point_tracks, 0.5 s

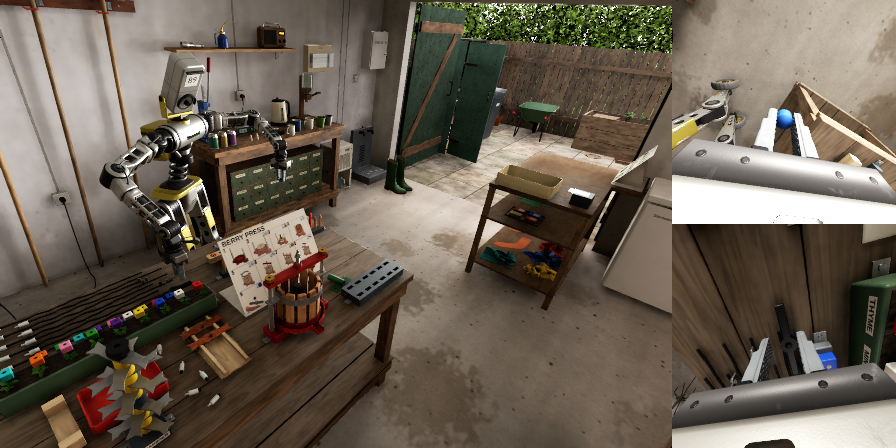R -630 202 1419, -5 87 50, 73 37 -58, 35. L -330 -270 2122, -5 87 49, 91 25 -33, 21. Base. Camera 1743, 6 -87 -50
0: (173.0, 248.5, 1.359)
1: (175.2, 270.2, 1.435)
2: (181.7, 276.5, 1.403)
10: (279.6, 158.9, 2.062)
11: (283.0, 178.7, 2.115)
12: (277.2, 177.4, 2.128)
base: (0.000, 0.000, 0.000)

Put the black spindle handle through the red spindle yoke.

0: (175.3, 253.5, 1.373)
1: (177.3, 274.7, 1.449)
2: (183.8, 281.0, 1.417)
10: (279.6, 159.0, 2.062)
11: (281.5, 178.4, 2.118)
12: (278.6, 177.7, 2.125)
